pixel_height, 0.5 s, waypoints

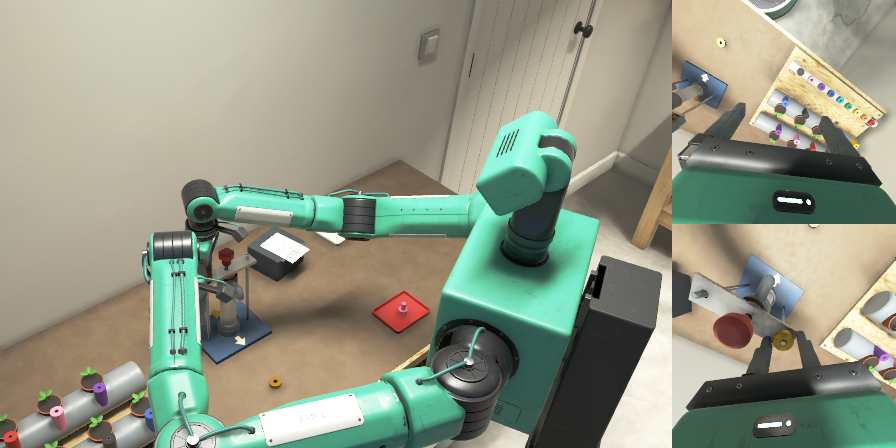R -220 1117 1228, 1 100 0, -10 1 -99, 37. L -213 996 916, 0 100 0, -41 0 -91, 110. Base. Camera 1346, 4 61 79, 100 -7 0

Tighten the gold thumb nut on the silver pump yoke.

R204273229499371500500 L181338350500500500500 B500500500
